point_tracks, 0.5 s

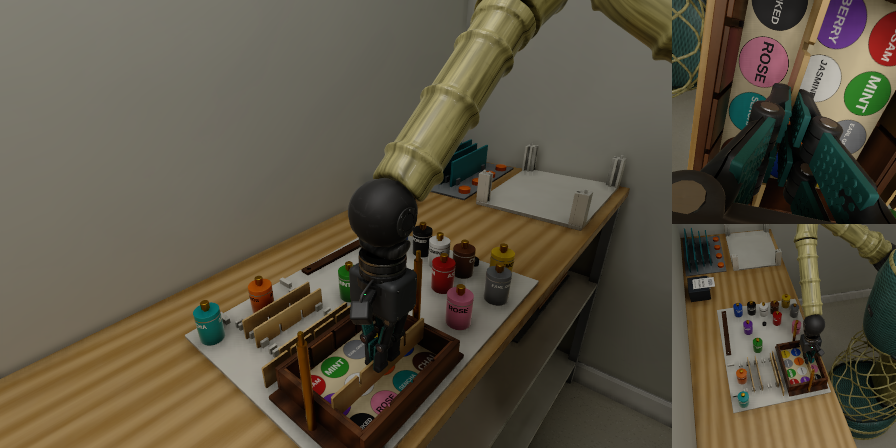R 70 193 610, 5 90 44, -71 -27 65, 3. Base. Camera 1390, -6 -89 -44
0: (381.5, 284.7, 0.557)
1: (387.8, 354.6, 0.602)
2: (375.6, 347.2, 0.617)
base: (0.000, 0.000, 0.000)

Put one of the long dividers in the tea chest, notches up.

0: (381.9, 292.1, 0.562)
1: (387.1, 360.3, 0.608)
2: (376.8, 353.9, 0.621)
